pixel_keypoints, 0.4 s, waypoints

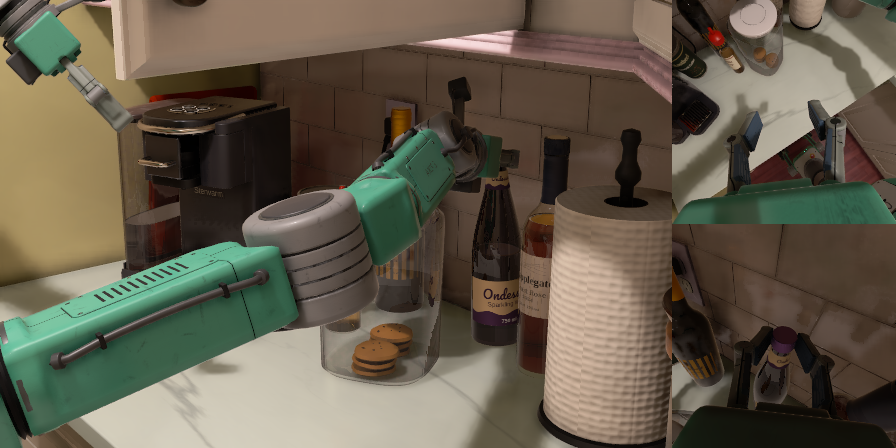R 215 -90 1335, 47 -3 88, 88 13 -46, 30. L -247 -121 1126, 64 71 29, 25 15 -95, 58. Base. Camera 560, -1 -96 -28

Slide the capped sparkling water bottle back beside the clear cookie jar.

R626397502651399497665401507 L205219499283342499280337499 B500500500
